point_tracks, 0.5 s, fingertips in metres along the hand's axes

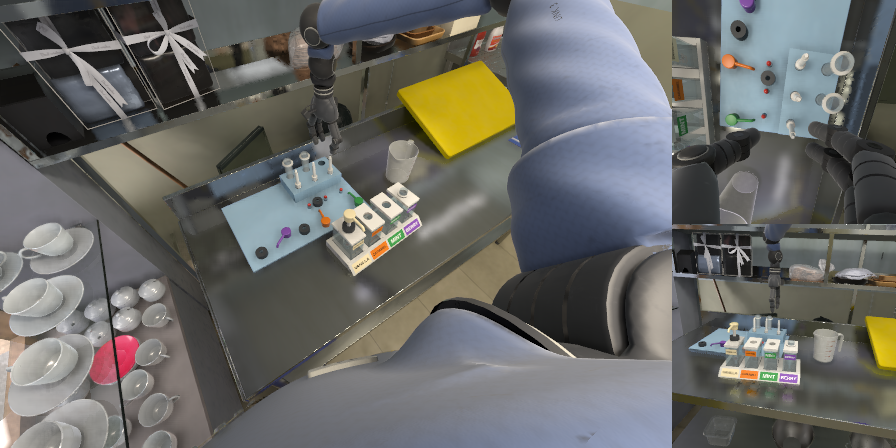R -37 -291 930, 0 60 80, -61 -64 47, 61, tips 0 -42 177, 15 41 178, -15 41 178. Head -24 53. Camera 806, 0 -59 -81
0: (323.5, 111.1, 0.834)
1: (331.5, 148.0, 0.911)
2: (318.3, 137.1, 0.950)
3 thumb: (0.000, -0.042, 0.177)
4 index: (0.015, 0.041, 0.178)
5 middle: (-0.015, 0.041, 0.178)
head: (-0.411, 0.929)

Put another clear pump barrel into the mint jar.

0: (299.6, 111.1, 0.885)
1: (309.1, 146.0, 0.963)
2: (297.4, 135.6, 1.001)
3 thumb: (0.000, -0.043, 0.177)
head: (-0.410, 0.928)
